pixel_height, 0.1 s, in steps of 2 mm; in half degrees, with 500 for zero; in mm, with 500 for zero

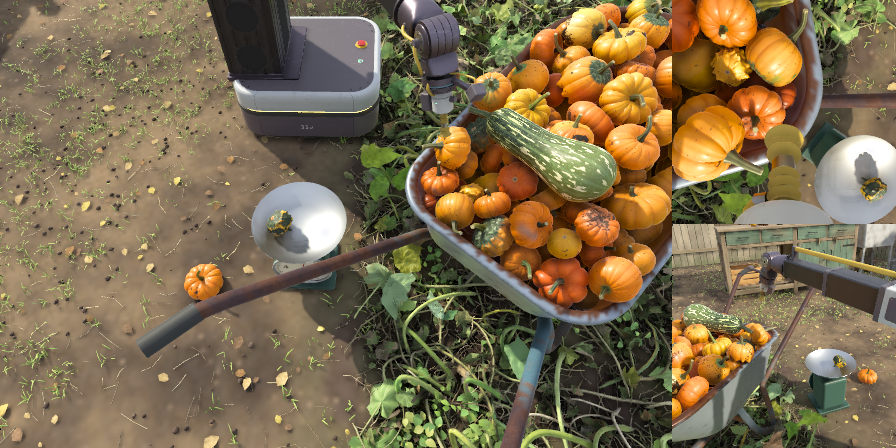R 195 690 620, 18 90 -40, -68 -18 -71, 40. Camera 1393, -3 86 51, 100 4 0

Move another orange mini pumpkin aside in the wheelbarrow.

R472142348502500498500
